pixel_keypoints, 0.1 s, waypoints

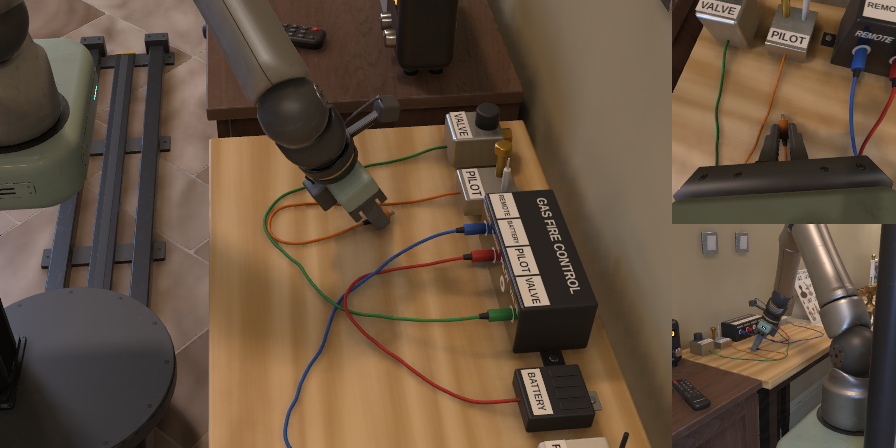R 49 -12 1218, 43 50 75, 45 61 -65, 13. Base. Camera 838, 0 -73 -68

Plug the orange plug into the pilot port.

R497408500534478497542492504 B500500500
